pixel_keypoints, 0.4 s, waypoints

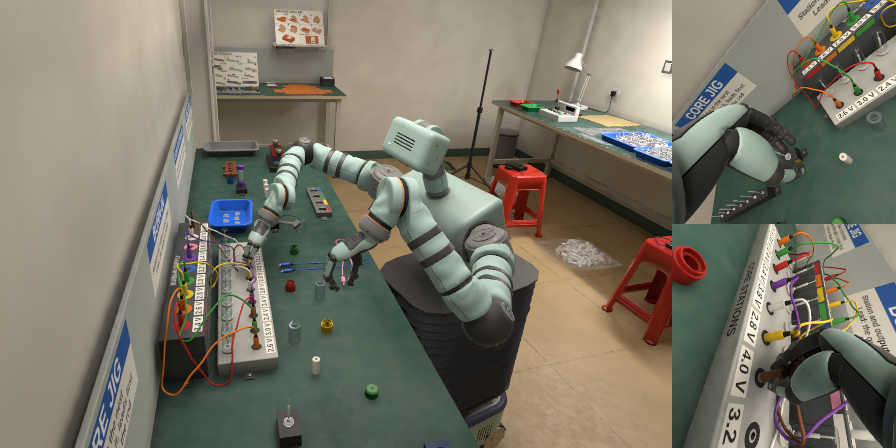R -250 100 1304, -43 81 41, -26 32 -91, 1, tips 13 33 103, 20 51 105, 5 42 104. L 14 116 905, -5 89 45, 91 -15 38, 21, tips 13 -22 105, 20 -56 106, 5 -56 106. Base. Camera 747, 5 -89 -45

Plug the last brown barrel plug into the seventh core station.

R425504494413552497411554503t505513495i497488495m500499500 L508507500516582501494589499t499501500i500499500 B500500500
